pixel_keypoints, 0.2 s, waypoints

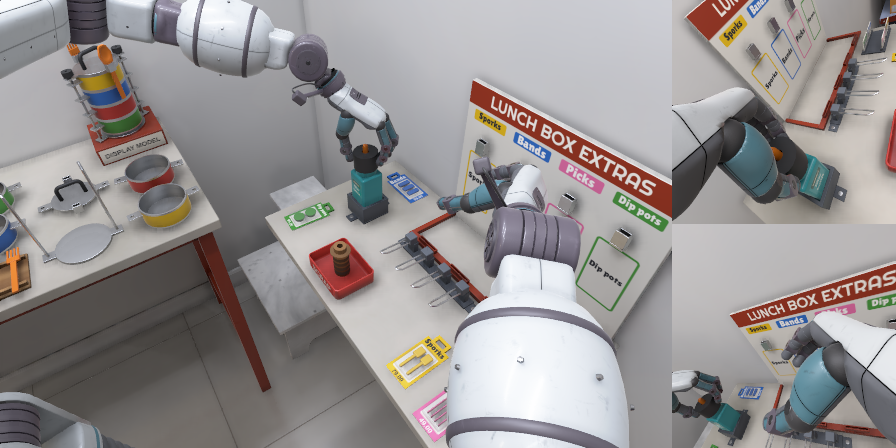R 223 -54 735, -37 -7 93, 86 -40 32, 84, tips 21 6 153, 30 110 155, 6 110 155. L 69 -158 1042, 7 71 70, -97 -10 20, 49, tips 21 -22 153, 29 -92 155, 5 -91 154. Base. Camera 1576, -7 -71 -70

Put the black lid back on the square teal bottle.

R691449500609468499659431501t500500500i500500500m500500500 L527329501518394504539401499t502478496i500515497m501507498 B500500500
